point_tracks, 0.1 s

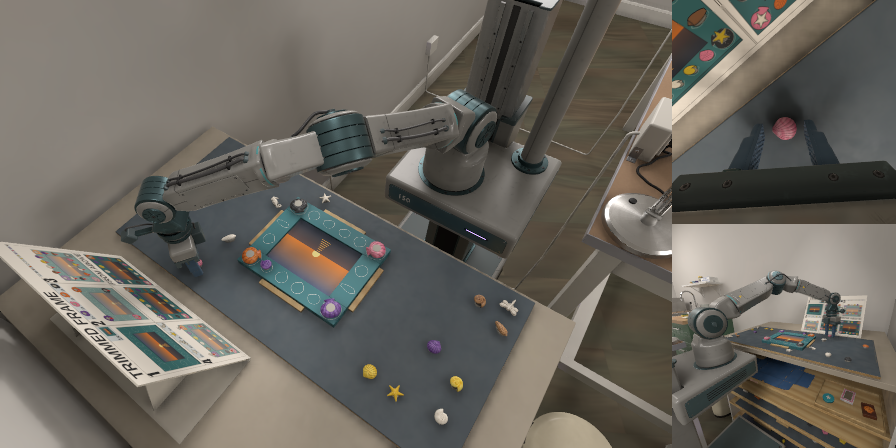R -319 86 977, 4 58 81, -36 -75 55, 45. Base. Camera 864, -4 -58 -82
0: (176.2, 230.9, 0.880)
1: (196.6, 272.8, 0.959)
2: (191.3, 249.8, 0.995)
base: (0.000, 0.000, 0.000)

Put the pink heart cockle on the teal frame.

0: (176.5, 230.4, 0.879)
1: (195.2, 265.2, 0.970)
2: (193.2, 256.2, 0.984)
